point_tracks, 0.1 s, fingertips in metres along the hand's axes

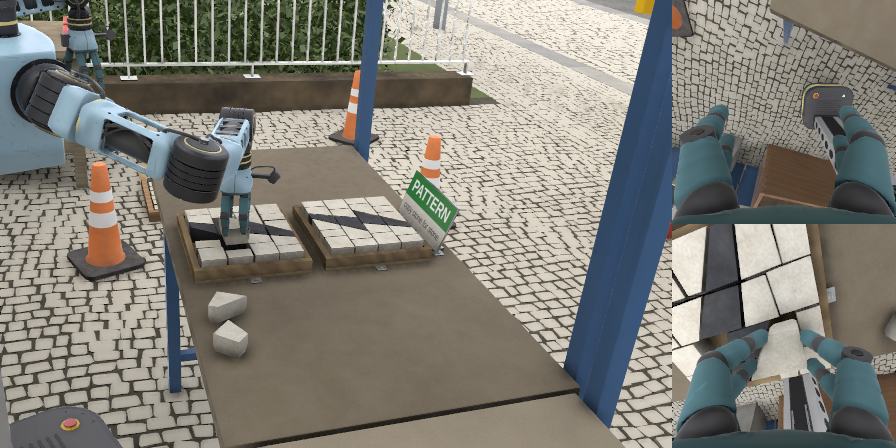R -214 -2 1596, -7 90 43, 3 44 -90, 30, tips 19 -23 130, 19 23 130, -19 34 131, -19 -38 131. L -657 -376 1946, -7 90 43, 62 38 -69, 112, tips 19 66 131, 19 -66 131, -19 -66 131, -19 66 131. Base. Camera 1646, 7 -90 -44
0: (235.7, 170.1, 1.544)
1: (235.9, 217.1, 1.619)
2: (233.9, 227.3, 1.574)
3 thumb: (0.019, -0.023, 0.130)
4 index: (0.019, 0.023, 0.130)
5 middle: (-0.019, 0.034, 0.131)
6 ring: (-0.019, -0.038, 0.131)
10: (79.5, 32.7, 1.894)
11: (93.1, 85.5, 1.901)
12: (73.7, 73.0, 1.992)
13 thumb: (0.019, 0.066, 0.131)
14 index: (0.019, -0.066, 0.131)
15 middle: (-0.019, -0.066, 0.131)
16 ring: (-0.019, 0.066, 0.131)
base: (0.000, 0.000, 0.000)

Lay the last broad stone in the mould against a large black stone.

0: (235.7, 172.0, 1.546)
1: (235.5, 220.4, 1.614)
2: (234.2, 227.6, 1.583)
3 thumb: (0.019, -0.012, 0.126)
4 index: (0.019, 0.005, 0.124)
5 middle: (-0.019, 0.010, 0.125)
6 ring: (-0.019, -0.014, 0.126)
10: (79.5, 32.8, 1.895)
11: (93.1, 85.6, 1.902)
12: (73.7, 73.1, 1.992)
